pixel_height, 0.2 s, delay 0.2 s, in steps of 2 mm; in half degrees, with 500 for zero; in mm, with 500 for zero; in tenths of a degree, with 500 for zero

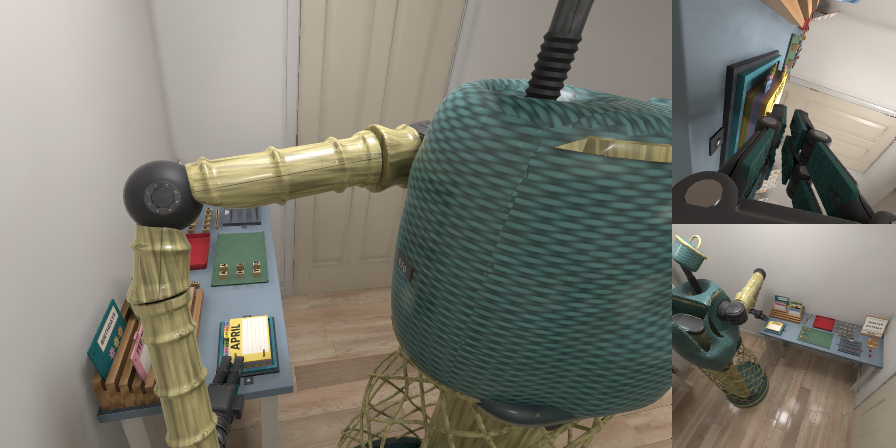R -190 728 553, -2 11 99, -2 -99 11, 8. Base. Camera 1596, 4 50 87, 100 -8 0

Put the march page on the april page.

R232340460467539506501 B500500500
